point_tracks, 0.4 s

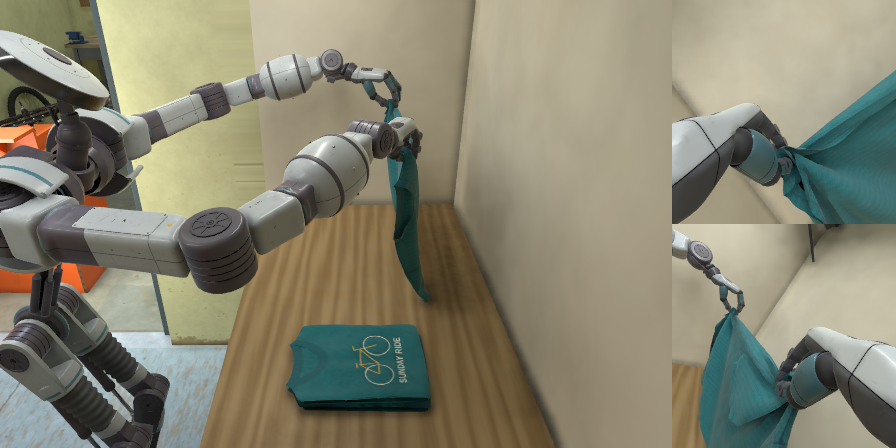R 187 -179 1358, 35 50 80, 46 -83 32, 0, tips 23 53 151, 31 72 154, 6 68 152. L 192 -419 1796, 53 80 29, -81 38 44, 0, tips 23 -52 151, 30 -75 155, 5 -69 153. Base. Camera 994, -1 -88 -48
0: (394.2, 126.0, 1.263)
1: (404.1, 158.4, 1.355)
2: (407.3, 152.5, 1.361)
3: (0.023, 0.053, 0.151)
4: (0.031, 0.072, 0.154)
5: (0.006, 0.068, 0.152)
10: (372.3, 73.1, 1.761)
11: (387.2, 104.7, 1.800)
12: (392.2, 102.0, 1.792)
13: (0.023, -0.052, 0.151)
14: (0.030, -0.075, 0.155)
15: (0.005, -0.069, 0.153)
base: (0.000, 0.000, 0.000)

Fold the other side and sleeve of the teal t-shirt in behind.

0: (371.7, 145.4, 1.288)
1: (382.0, 176.9, 1.379)
2: (385.2, 171.2, 1.386)
3: (0.025, 0.075, 0.141)
4: (0.029, 0.054, 0.147)
5: (0.006, 0.064, 0.150)
10: (357.0, 88.0, 1.785)
11: (370.7, 119.5, 1.826)
12: (375.6, 117.1, 1.818)
13: (0.024, -0.073, 0.142)
14: (0.029, -0.052, 0.146)
15: (0.006, -0.062, 0.150)
